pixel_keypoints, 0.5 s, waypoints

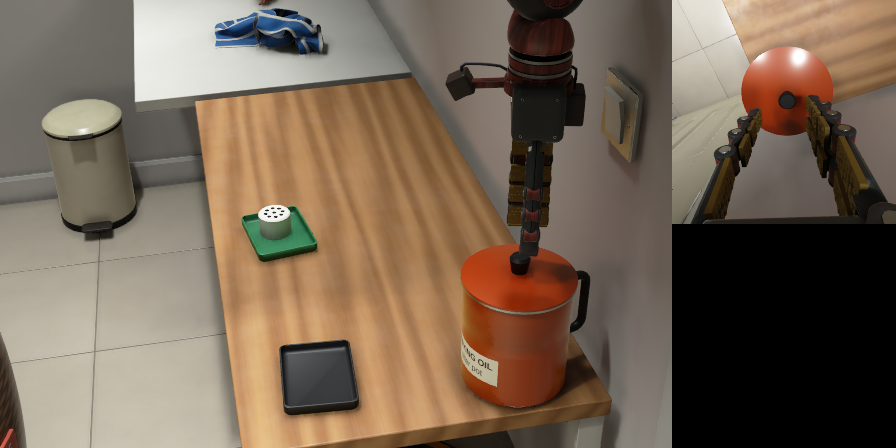R 213 0 1113, 4 85 52, 14 -52 84, 51. Camera 816, -4 -85 -53

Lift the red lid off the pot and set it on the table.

R690388520
